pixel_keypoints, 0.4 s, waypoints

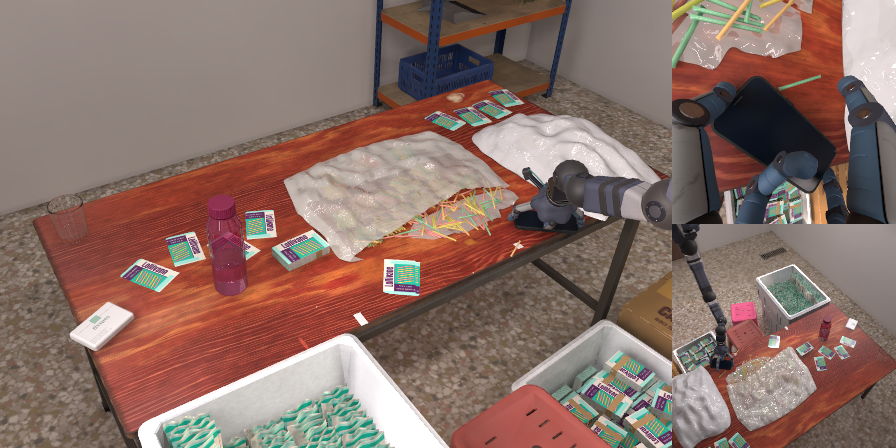R 514 -10 1648, 7 36 93, 99 10 -11, 148, tips 0 -78 145, 86 0 147, 0 85 146, 20 0 94. Base. Camera 1005, 0 -79 -61

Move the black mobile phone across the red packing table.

R720454492675477492738490494t500511502i500500500m500483505r500500500
